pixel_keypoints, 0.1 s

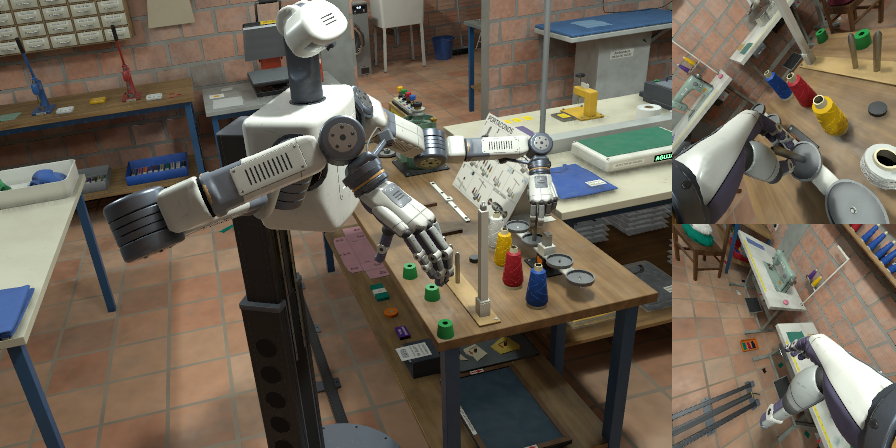R 120 62 989, 9 90 43, 82 18 -54, 96, tips 15 -12 123, 21 106 124, 4 106 125, -13 107 122, -28 104 102. L 582 -6 1839, 10 89 43, 14 -45 88, 12, tips 15 -31 124, 24 -58 126, 6 -59 125, -10 -43 56, -22 -42 51. Base. Camera 976, -10 -89 -44

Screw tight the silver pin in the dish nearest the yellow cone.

R572453500t500500500 L698439500692491503701499499t500502499i499495500m500497500r500501505l500501504 B500500500
